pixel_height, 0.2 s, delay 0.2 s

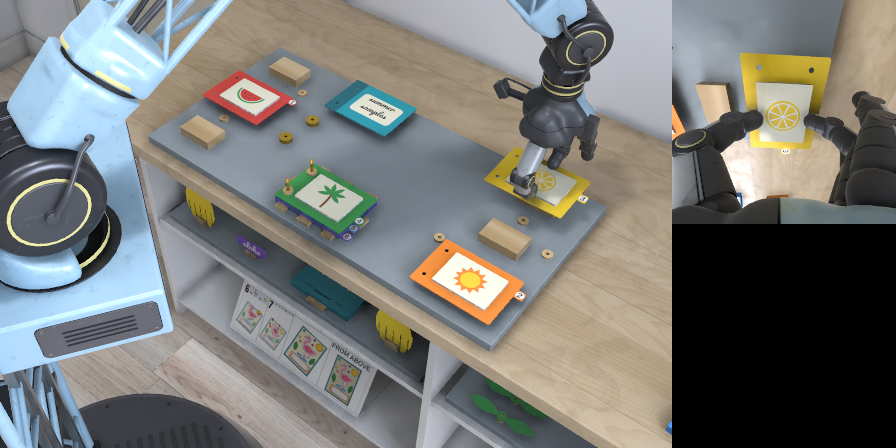R 326 893 954, 2 100 3, 64 -4 77, 52, tips 0 -39 163, 30 97 175, 0 36 166, -30 98 175. Camera 973, 0 72 69, 100 0 0

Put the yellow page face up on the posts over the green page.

R482167102499500501485t500509497i500498500m500488496r500497501
